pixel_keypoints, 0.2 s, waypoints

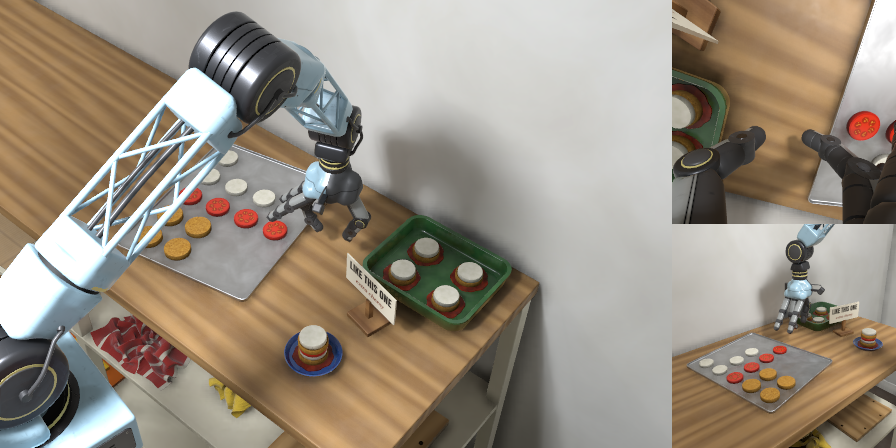R -7 7 1778, -2 70 71, -93 -28 25, 44, tips 0 -35 176, 30 125 157, 0 32 178, -30 123 158. Base. Camera 2195, 1 -71 -70

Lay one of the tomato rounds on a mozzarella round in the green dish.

R476432509492499511460490507t500500500i500500500m500500500r500501499 B500500500
